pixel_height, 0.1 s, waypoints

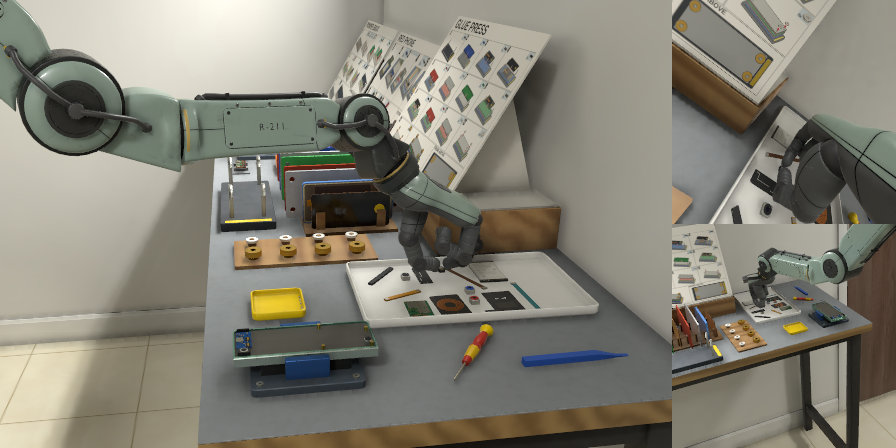R 153 412 901, 4 100 0, 99 -4 13, 0, tips 22 45 128, 25 68 130, 8 54 76, -13 51 68. Base. Camera 425, 0 35 94, 100 0 0

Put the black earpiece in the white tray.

R440278004500500499501t500499500i500501500m500499501r500500500 B500500500
